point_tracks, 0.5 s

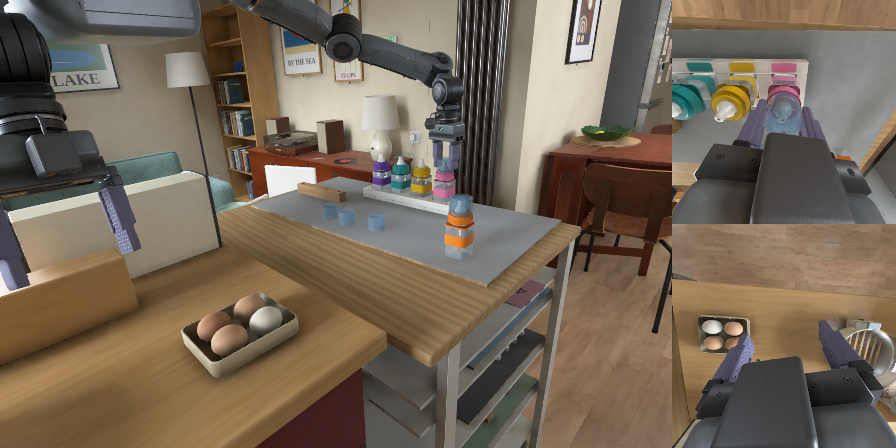R -261 34 391, 30 95 10, -55 26 -79, 94. L 329 -180 1161, 7 93 37, 56 27 -78, 48. Base. Camera 436, -7 -93 -37
0: (31.7, 141.1, 0.379)
1: (131.3, 239.6, 0.436)
2: (7.9, 277.1, 0.346)
10: (445.8, 122.2, 1.116)
11: (453.5, 164.8, 1.134)
12: (435.8, 161.5, 1.187)
base: (0.000, 0.000, 0.000)

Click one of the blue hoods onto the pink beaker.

0: (30.7, 141.3, 0.378)
1: (130.4, 239.9, 0.436)
2: (6.5, 277.4, 0.346)
10: (444.0, 127.6, 1.120)
11: (450.5, 169.6, 1.142)
12: (435.4, 166.6, 1.188)
